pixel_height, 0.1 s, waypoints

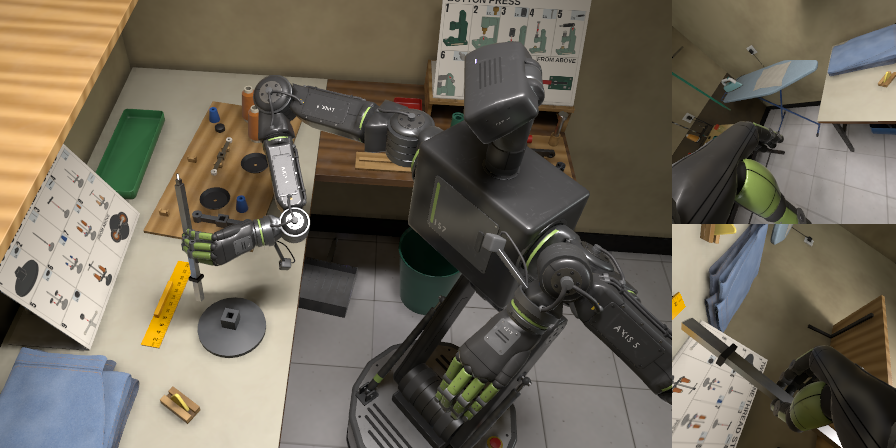R -285 1069 875, -91 17 37, -39 -16 -91, 9, tips 16 37 124, 21 61 125, 4 60 125, -13 59 121, -27 58 109. L 220 864 457, 0 100 1, 80 -1 60, 96, tips 15 12 123, 21 -106 124, 4 -106 125, -13 -107 122, -28 -104 102. Base. Camera 1311, 2 75 66, 100 -2 0

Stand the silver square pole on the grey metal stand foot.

R217262255522482513491t499520492i499486495m500496498r501497499l500500500 L471376447499500500500 B500500500
